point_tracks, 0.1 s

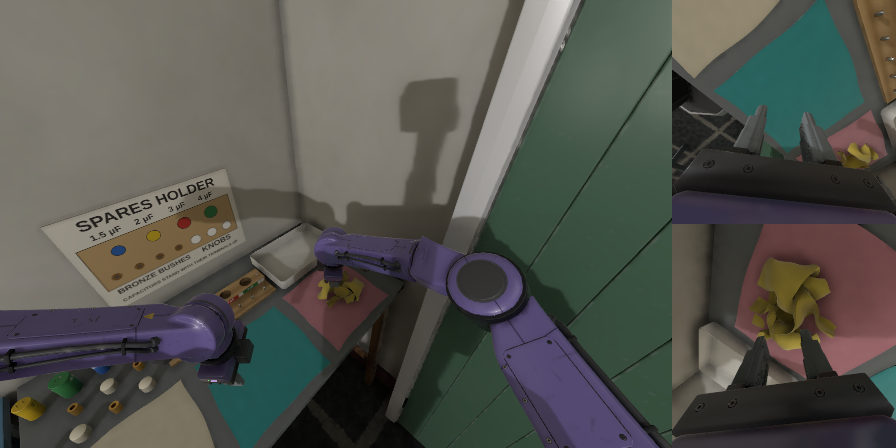R -4 164 767, 2 53 85, -4 85 -53, 42. L -201 297 511, 0 70 72, 1 -72 70, 44. Base. Head 0 36. Camera 1472, 0 -81 -59
0: (332.7, 260.0, 0.665)
1: (334.2, 265.9, 0.783)
2: (333.3, 285.0, 0.751)
10: (219.4, 345.6, 0.425)
11: (242.8, 348.7, 0.533)
12: (234.2, 383.1, 0.488)
base: (0.000, 0.000, 0.000)
head: (0.000, 0.629)

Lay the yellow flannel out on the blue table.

0: (333.9, 261.3, 0.668)
1: (335.5, 267.7, 0.786)
2: (334.4, 286.7, 0.752)
10: (219.5, 345.6, 0.425)
11: (242.8, 348.7, 0.533)
12: (234.2, 383.0, 0.488)
